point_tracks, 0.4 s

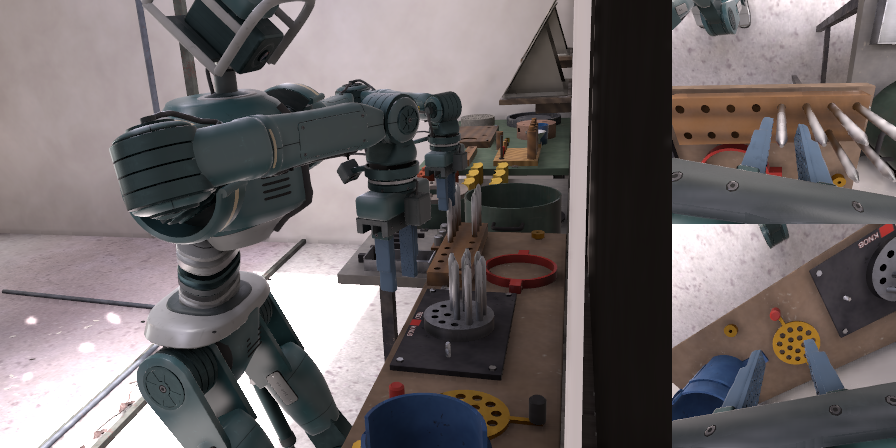R 84 67 894, 9 95 30, 58 -29 76, 44. L 243 -47 1473, 9 94 32, 53 -31 79, 25. Base. Camera 540, -8 -95 -30
0: (392.2, 186.4, 0.858)
1: (385.6, 282.2, 0.870)
2: (410.1, 265.3, 0.918)
10: (443.7, 147.9, 1.435)
11: (450.0, 198.6, 1.491)
12: (441.6, 204.5, 1.455)
base: (0.000, 0.000, 0.000)

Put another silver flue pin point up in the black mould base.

10: (443.8, 147.9, 1.435)
11: (447.7, 200.3, 1.480)
12: (444.0, 202.9, 1.465)
